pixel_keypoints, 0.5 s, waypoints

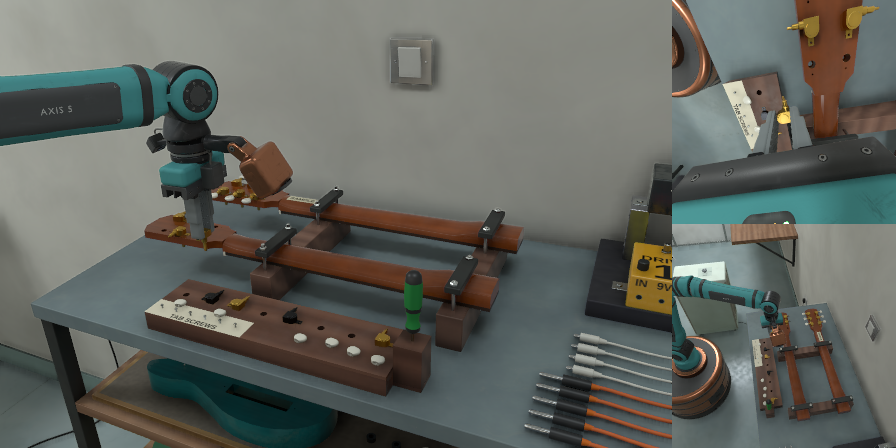R -219 6 1007, 4 91 41, 39 -40 83, 18. Base. Camera 555, -4 -91 -42

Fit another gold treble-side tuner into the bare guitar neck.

R336379535347484541347478527 B500500500
